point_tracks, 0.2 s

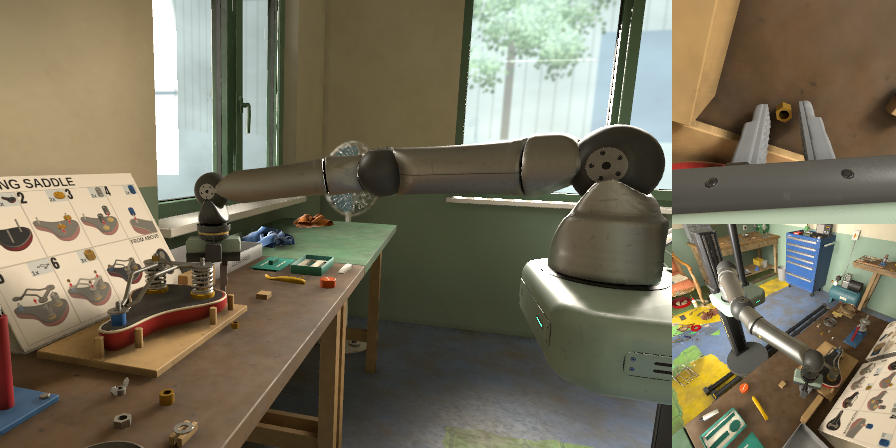R -267 149 949, -3 99 14, 97 -1 24, 25. Base. Camera 313, 3 -99 -15
0: (212.9, 237.2, 0.932)
1: (203.0, 291.4, 0.944)
2: (224.0, 290.5, 0.954)
base: (0.000, 0.000, 0.000)

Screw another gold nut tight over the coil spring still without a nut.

0: (213.0, 237.3, 0.932)
1: (203.1, 291.4, 0.944)
2: (224.1, 290.5, 0.955)
